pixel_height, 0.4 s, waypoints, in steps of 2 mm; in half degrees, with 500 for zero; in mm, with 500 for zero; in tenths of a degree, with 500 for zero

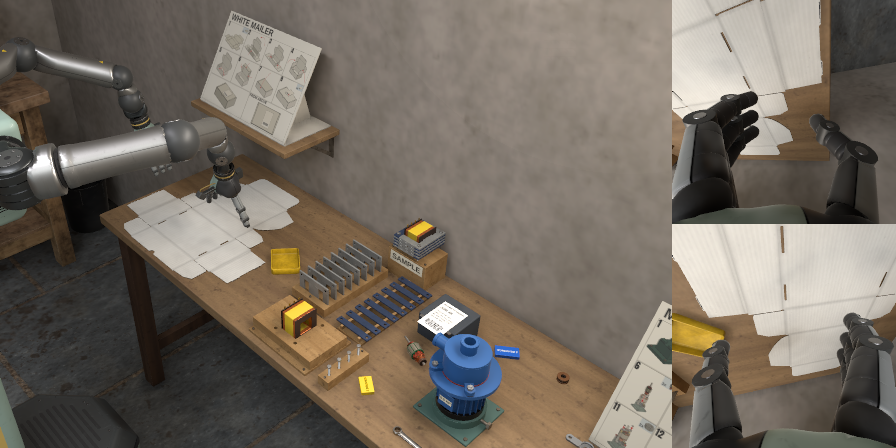R -295 1219 1785, 1 97 25, -69 -18 70, 126, tips 0 -75 145, 23 74 147, 0 74 147, -23 74 147. L -555 1221 2037, 25 97 -1, -42 12 90, 60, tips 0 40 145, 23 -38 147, 0 -38 147, -23 -38 147. Base. Camera 2160, 1 58 81, 100 -2 0

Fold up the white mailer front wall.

R231209464503500499500 L166166461491465497501t500500500i500499500m500499500r500499500 B500500500
